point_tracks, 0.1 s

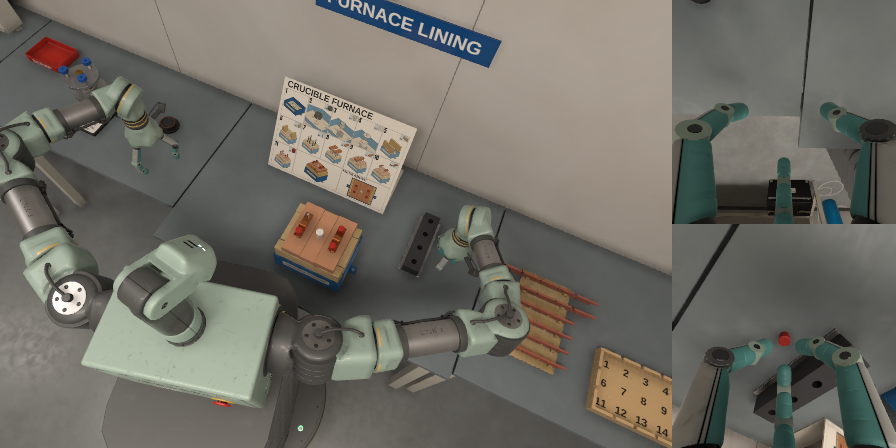R 322 102 1218, -6 45 89, -98 -18 3, 31, tips 0 -24 147, 20 12 146, -20 12 147. L -520 -197 1200, -6 45 89, 99 -7 10, 90, tips 0 54 147, 46 -27 147, -46 -27 147. Base. Camera 1953, 6 -45 -89
0: (457.8, 240.9, 1.111)
1: (453.0, 259.3, 1.217)
2: (435.9, 256.1, 1.219)
3: (0.000, -0.024, 0.147)
4: (0.020, 0.012, 0.146)
5: (-0.020, 0.012, 0.147)
10: (140.5, 128.1, 1.093)
11: (175.1, 154.2, 1.205)
12: (135.6, 156.1, 1.194)
13: (0.000, 0.054, 0.147)
14: (0.046, -0.027, 0.147)
15: (-0.046, -0.027, 0.147)
base: (0.000, 0.000, 0.000)

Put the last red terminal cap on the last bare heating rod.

0: (456.8, 241.7, 1.117)
1: (452.1, 260.0, 1.223)
2: (435.2, 256.8, 1.225)
